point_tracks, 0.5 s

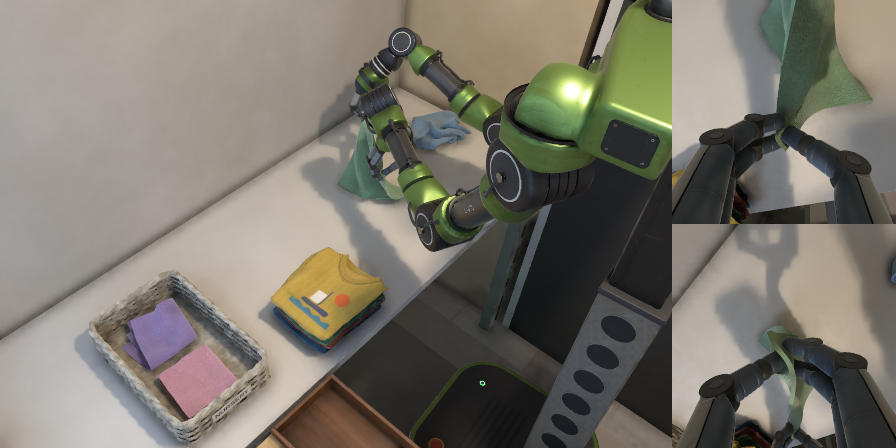R 81 -293 1748, -12 71 69, 97 -7 25, 0, tips 0 -4 141, 12 7 144, -12 7 144. L 119 -133 1654, -22 67 71, 94 -4 33, 0, tips 0 6 141, 12 -8 144, -12 -8 144. Base. Camera 2050, 1 -70 -72
0: (371.4, 78.8, 1.665)
1: (360.9, 116.7, 1.746)
2: (367.8, 116.5, 1.751)
3: (0.000, -0.004, 0.141)
4: (0.012, 0.007, 0.144)
5: (-0.012, 0.007, 0.144)
10: (394.1, 136.8, 1.569)
11: (384.3, 172.1, 1.657)
12: (377.2, 172.2, 1.650)
13: (0.000, 0.006, 0.141)
14: (0.012, -0.008, 0.144)
15: (-0.012, -0.008, 0.144)
base: (0.000, 0.000, 0.000)

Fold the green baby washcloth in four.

0: (386.2, 59.7, 1.604)
1: (376.2, 100.0, 1.686)
2: (383.4, 99.7, 1.690)
3: (0.000, 0.017, 0.128)
4: (0.012, -0.012, 0.134)
5: (-0.012, -0.009, 0.135)
10: (420.0, 123.5, 1.498)
11: (401.7, 157.7, 1.589)
12: (395.1, 157.8, 1.580)
13: (0.000, -0.015, 0.128)
14: (0.012, 0.011, 0.135)
15: (-0.012, 0.011, 0.135)
